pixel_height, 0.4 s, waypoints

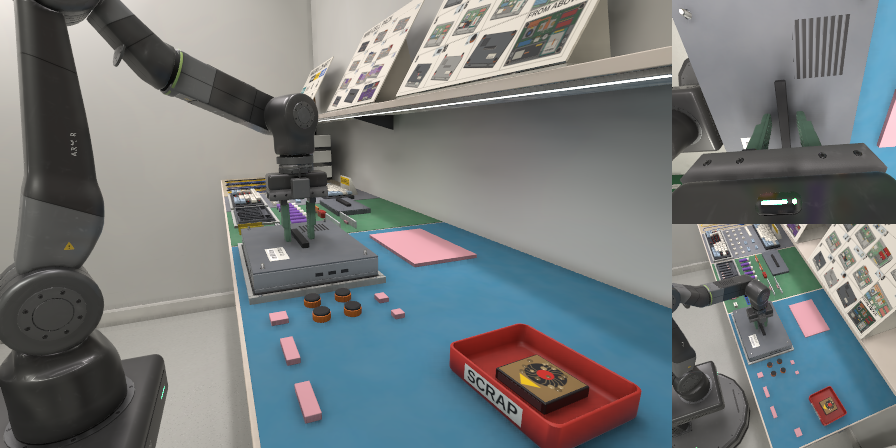R -79 195 703, 0 100 0, 95 0 31, 36. Base. Camera 256, -1 24 97, 100 3 0

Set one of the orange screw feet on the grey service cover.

R298226078500451500500 B500500500
